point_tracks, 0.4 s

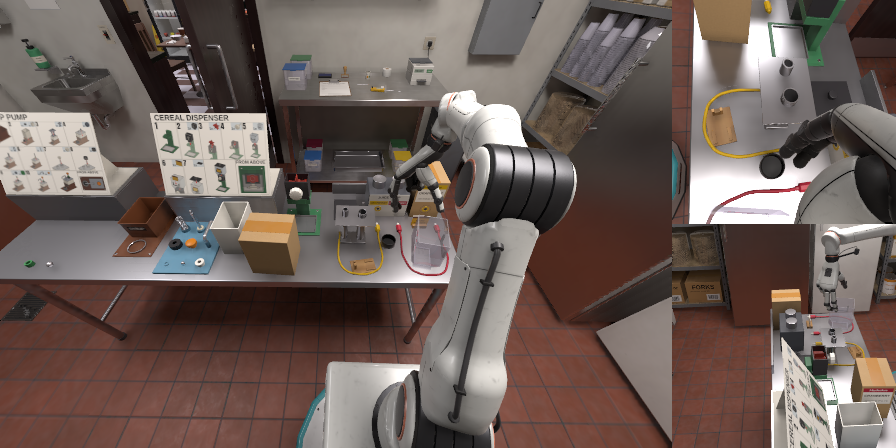R 262 -57 793, 26 88 38, -74 -7 67, 123, tips 21 -6 177, 34 139 178, 9 139 178, -14 57 94, -31 55 84. Base. Camera 778, 0 -68 -73
0: (410.6, 169.4, 0.747)
1: (438.7, 205.8, 0.745)
2: (396.0, 204.9, 0.841)
3: (0.021, -0.006, 0.177)
4: (0.034, 0.139, 0.178)
5: (0.009, 0.139, 0.178)
6: (-0.014, 0.057, 0.094)
7: (-0.031, 0.055, 0.084)
base: (0.000, 0.000, 0.000)

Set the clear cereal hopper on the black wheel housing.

0: (441.2, 178.4, 0.719)
1: (457.0, 217.0, 0.765)
2: (409.8, 209.7, 0.806)
7: (-0.030, 0.055, 0.084)
